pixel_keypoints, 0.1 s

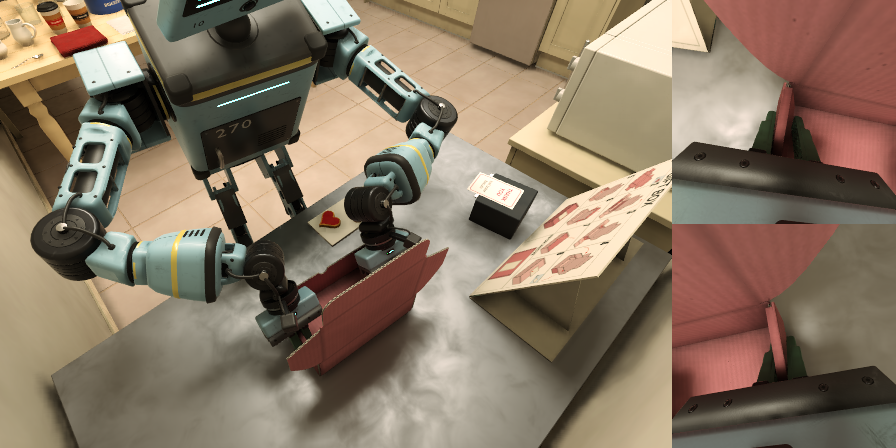R -52 252 740, 35 87 35, -81 47 -35, 9. L 132 144 811, 33 88 34, -82 45 -35, 24. Base. Camera 1555, -3 -64 -77

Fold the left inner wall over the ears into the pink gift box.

R447622505477691502466701504 L545527500556606501568592498 B500500500
